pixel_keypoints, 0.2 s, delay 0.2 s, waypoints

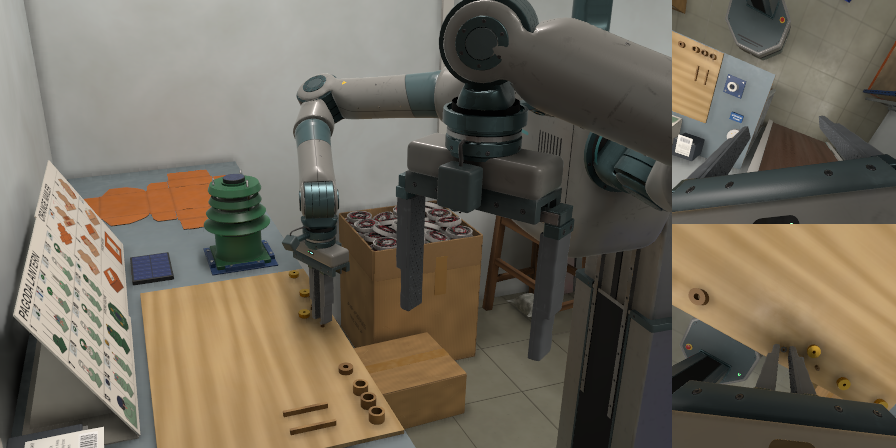R -29 192 1475, 2 93 38, -65 -28 71, 17. L 128 89 657, 2 93 38, 75 24 -62, 128. Base. Camera 770, -2 -93 -38

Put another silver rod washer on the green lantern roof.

R484565503491645503480635503 L641460500705680499570602501 B500500500
